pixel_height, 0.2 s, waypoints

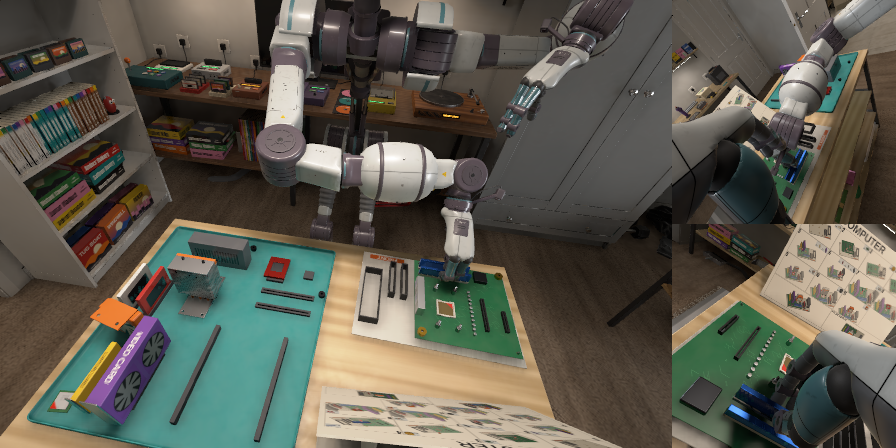R 340 633 537, 1 100 4, -19 4 -98, 4, tips 21 46 152, 33 70 155, 9 71 154. L 484 309 760, 0 100 0, 75 0 66, 119, tips 21 12 152, 34 -127 155, 9 -129 155. Base. Camera 694, 4 67 74, 100 -7 0

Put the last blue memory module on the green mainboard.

R449266074500500499496t500504499i499496498m499497498 L520119386500502500500t501500500i500498500m500499500 B500500500
